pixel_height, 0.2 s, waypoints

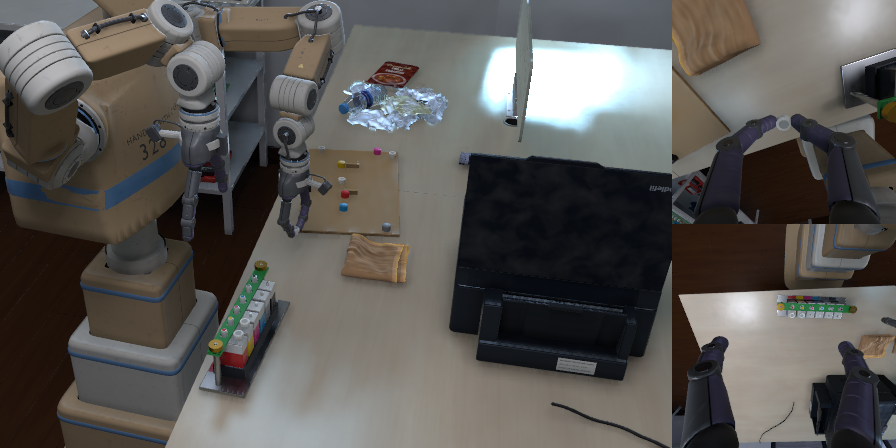R -193 709 1131, 0 100 0, 25 0 97, 126, tips 0 -74 146, 0 74 147. L -66 976 1483, 0 100 1, -50 1 -86, 14, tips 0 15 146, 0 -15 147. Base. Camera 1094, 1 55 84, 100 -2 0

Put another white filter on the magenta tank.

R205206385500500500500t500500500i500500500 L282236126499517501486t500495498i500506498 B500500500
